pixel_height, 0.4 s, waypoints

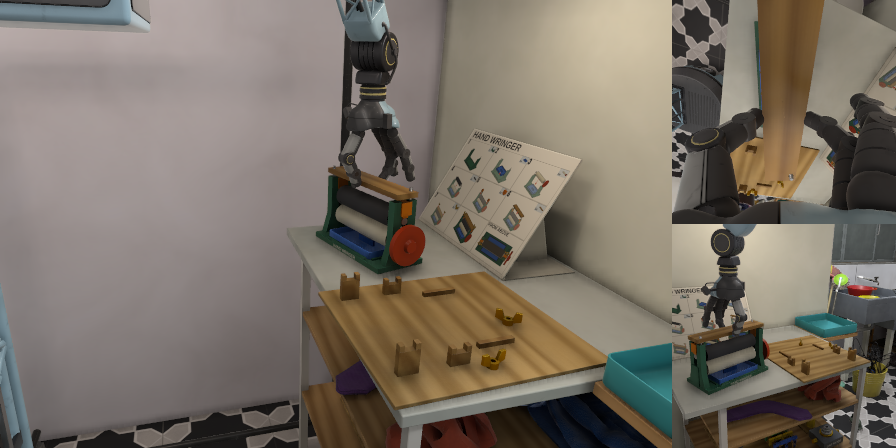R 89 283 1167, 2 100 1, 84 -3 53, 51, tips 0 -38 175, 30 95 176, 0 36 178, -30 97 176. Camera 471, 1 33 94, 100 -3 0

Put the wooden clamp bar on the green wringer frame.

R369179179500500500485t500533489i500500500m500452479r500500500
